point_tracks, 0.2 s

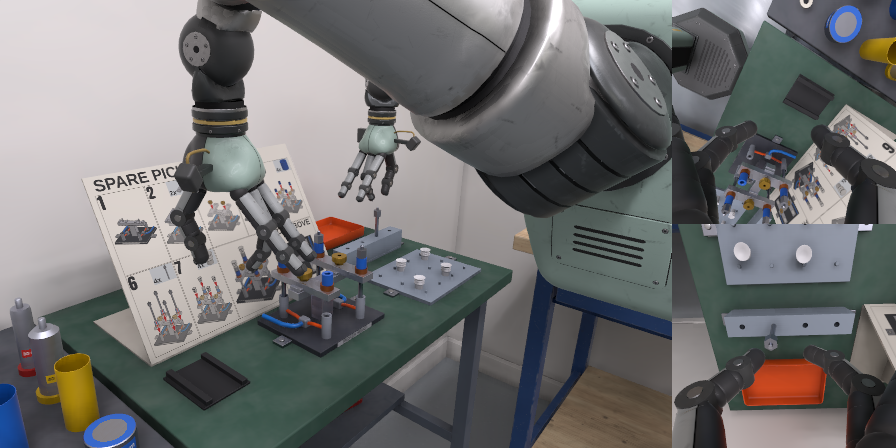R 93 -73 1129, -2 95 33, -62 24 -75, 35, tips 0 -27 145, 23 102 129, 0 26 147, -23 102 130. L -131 37 615, -3 94 33, -96 -11 24, 50, tips 0 35 145, 23 -99 133, 0 -33 147, -23 -96 135. Base. Camera 463, 2 -94 -33
0: (380.0, 135.2, 1.090)
1: (384.2, 187.3, 1.150)
2: (370.3, 192.3, 1.108)
3: (0.000, -0.027, 0.145)
4: (0.023, 0.102, 0.129)
5: (0.000, 0.026, 0.147)
6: (-0.023, 0.102, 0.130)
10: (221.1, 155.0, 0.575)
11: (199.6, 250.2, 0.623)
12: (252.6, 257.6, 0.606)
13: (0.000, 0.035, 0.145)
14: (0.023, -0.099, 0.133)
15: (0.000, -0.033, 0.147)
16: (-0.023, -0.096, 0.135)
base: (0.000, 0.000, 0.000)

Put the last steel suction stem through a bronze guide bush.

0: (380.2, 140.0, 1.111)
1: (385.1, 191.0, 1.170)
2: (369.8, 195.8, 1.131)
3: (0.000, -0.028, 0.145)
6: (-0.023, 0.103, 0.129)
10: (221.3, 155.1, 0.575)
11: (199.5, 250.2, 0.623)
12: (253.2, 257.7, 0.606)
14: (0.023, -0.104, 0.128)
16: (-0.023, -0.100, 0.132)
